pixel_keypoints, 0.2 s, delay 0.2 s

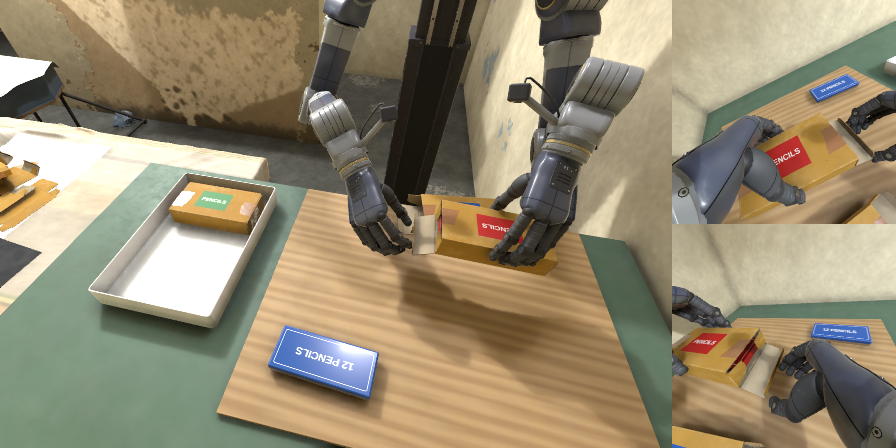R 126 15 601, 69 58 43, -20 72 -66, 41, tips 15 19 124, 21 75 126, 4 75 125, -12 76 122, -27 78 109. L 261 10 535, -30 57 76, 23 -73 64, 86, tips 14 3 124, 21 -97 126, 4 -98 125, -12 -97 121, -27 -99 105. Base. Camera 547, 3 -68 -74

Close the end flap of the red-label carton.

R525435471571482472570517476t500500501i500500500m500500500r500500500l500500500 L718434499657478491662541509t501481502i499512502m500504500r501504500l500500500
